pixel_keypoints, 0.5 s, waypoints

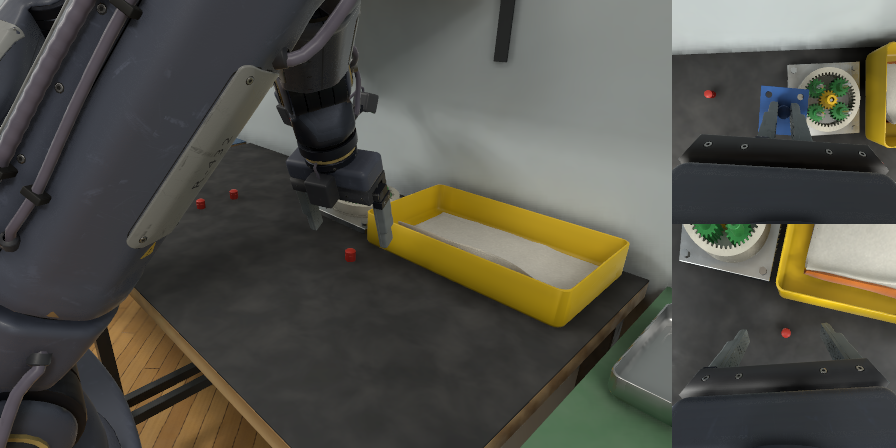R 18 5 655, 19 71 68, 86 21 -46, 98. L -17 -132 853, 35 73 58, 56 33 -76, 16. Base. Camera 1144, -1 -91 -41

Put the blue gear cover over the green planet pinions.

R495398500 L501309435528404454520401439
